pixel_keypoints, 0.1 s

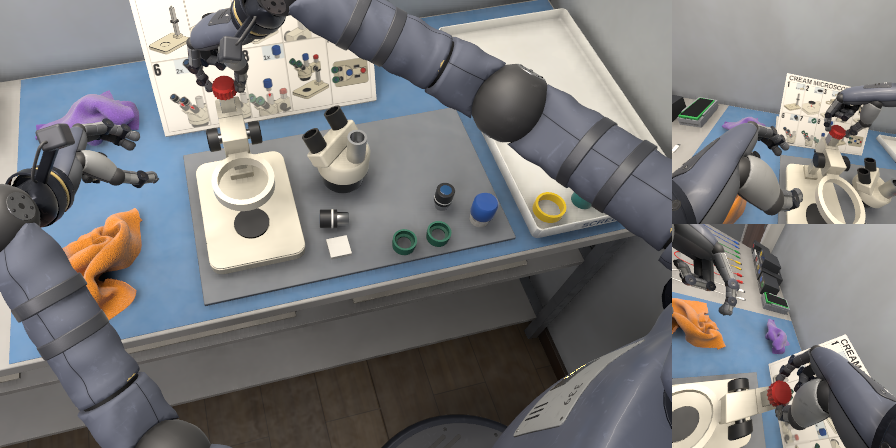R -167 -206 853, -2 51 86, -92 -35 19, 14, tips 5 26 125, 23 66 125, 7 45 69, -10 42 62, -22 41 55. L -267 -89 776, 62 1 78, 53 73 -43, 56, tips 15 -12 124, 24 -82 125, 7 -82 125, -10 -40 66, -21 -39 59. Base. Camera 1671, 2 -52 -86

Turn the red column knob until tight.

R374192500394294501381288498t513515496i494486496m500500499r500500499l500500500 L213385499314432498292371501t500500500i500500500m500500500r500500500l500500500 B500500500
